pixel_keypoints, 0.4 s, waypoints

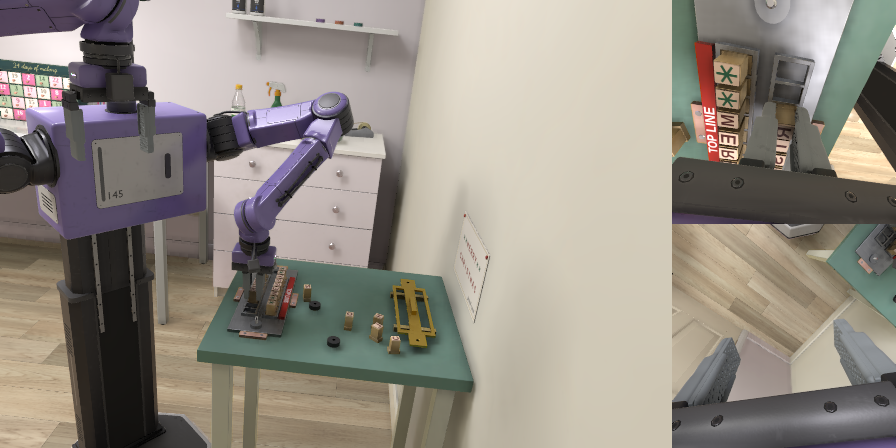R -341 -118 770, -10 92 37, 70 -20 68, 94. L -198 165 1204, -10 88 46, -99 -11 1, 18. Base. Camera 666, 10 -92 -38

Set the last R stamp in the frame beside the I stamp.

R273263500 L418540502413602501421604502 B500500500
